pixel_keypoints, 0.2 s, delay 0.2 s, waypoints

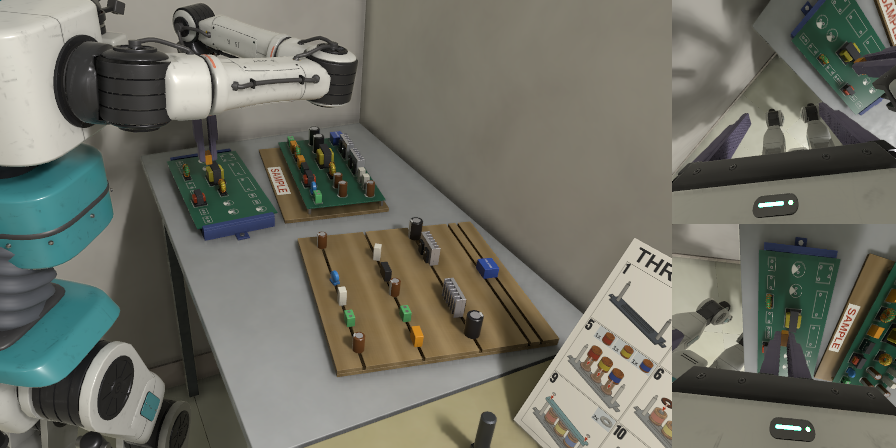R -261 -143 1211, -3 85 53, 93 -17 32, 12. L -448 -200 1151, -4 84 54, 97 15 -17, 128. Base. Camera 643, 3 -84 -54

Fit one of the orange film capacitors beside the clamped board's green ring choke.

R341298549342379549351378546 L256252500303351500234337500 B500500501
